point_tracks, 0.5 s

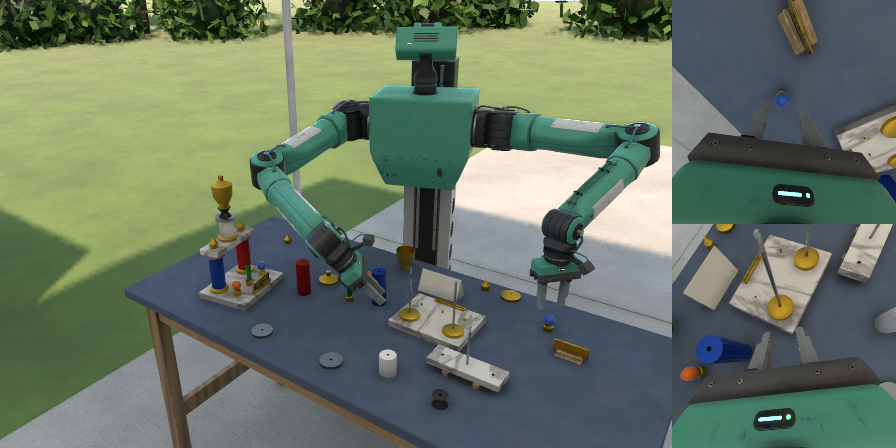R 112 183 1477, 68 68 27, -5 41 -91, 34. L 535 196 1428, 3 91 41, -98 11 -17, 44. Base. Camera 869, -3 -91 -42
0: (347.2, 263.2, 1.444)
1: (378.4, 288.7, 1.501)
2: (378.8, 299.8, 1.452)
10: (556.4, 258.9, 1.379)
11: (538.3, 303.3, 1.423)
12: (561.8, 300.0, 1.434)
base: (0.000, 0.000, 0.000)

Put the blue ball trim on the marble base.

0: (337.0, 248.3, 1.459)
1: (362.9, 282.3, 1.505)
2: (356.4, 292.7, 1.459)
10: (556.4, 262.9, 1.383)
11: (538.3, 306.9, 1.428)
12: (561.8, 303.5, 1.439)
